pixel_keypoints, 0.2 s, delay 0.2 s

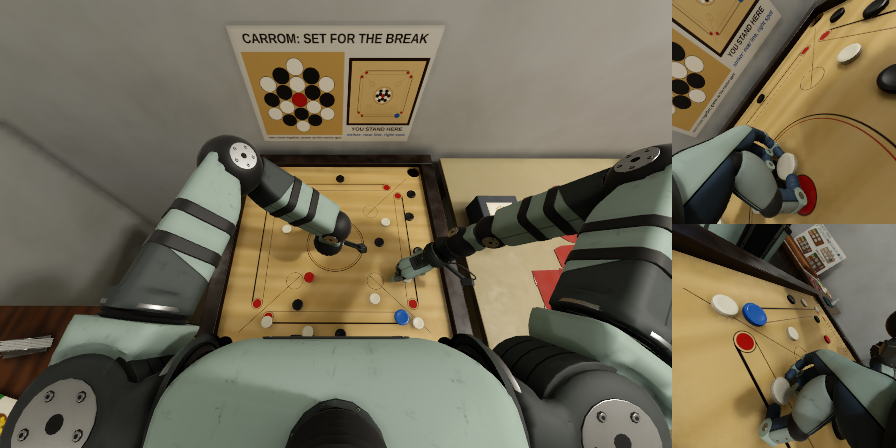R 201 155 694, 0 46 89, -97 23 -12, 22, tips 13 15 90, 14 63 91, 5 36 62, -8 34 55. L -4 34 758, 0 46 89, 0 89 -46, 15, tips 14 -20 90, 14 -58 91, 6 -37 55, -8 -36 48. Base. Head 0 62. Camera 683, 0 -47 -88

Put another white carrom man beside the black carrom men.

R581559503574577502562582503t501505500i500495500m500500495r500500495 L498487500498520503498509497t500498500i500502500m500500500r500500500 B500500500
